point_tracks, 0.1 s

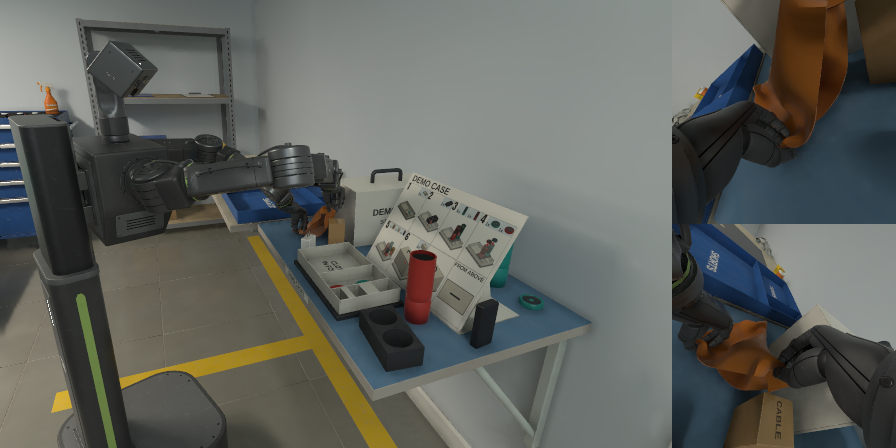R -21 -51 1363, 0 86 51, 20 -50 84, 0, tips 14 37 104, 17 50 104, 4 44 106, -11 42 103, -23 43 92. L -131 25 1444, -3 93 36, -58 28 -77, 14, tips 13 -31 105, 17 -62 106, 3 -53 106, -11 -42 102, -23 -46 92. Base. Camera 1357, 3 -93 -36
0: (328.3, 174.2, 1.301)
1: (328.1, 209.0, 1.355)
2: (329.4, 206.2, 1.371)
3: (0.014, 0.037, 0.104)
4: (0.017, 0.050, 0.104)
5: (0.004, 0.044, 0.106)
6: (-0.011, 0.042, 0.103)
7: (-0.023, 0.043, 0.092)
10: (297.5, 197.5, 1.400)
11: (294.5, 231.6, 1.431)
12: (300.8, 228.7, 1.457)
13: (0.013, -0.031, 0.105)
14: (0.017, -0.062, 0.106)
15: (0.003, -0.053, 0.106)
16: (-0.011, -0.042, 0.102)
17: (-0.023, -0.046, 0.092)
base: (0.000, 0.000, 0.000)

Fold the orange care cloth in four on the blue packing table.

0: (328.4, 174.2, 1.302)
1: (328.1, 209.0, 1.355)
2: (329.4, 206.1, 1.372)
3: (0.015, 0.055, 0.095)
4: (0.017, 0.043, 0.102)
5: (0.004, 0.037, 0.102)
10: (297.5, 198.1, 1.401)
11: (294.7, 232.0, 1.432)
12: (300.1, 229.6, 1.455)
13: (0.013, -0.036, 0.105)
16: (-0.011, -0.038, 0.102)
17: (-0.023, -0.041, 0.092)
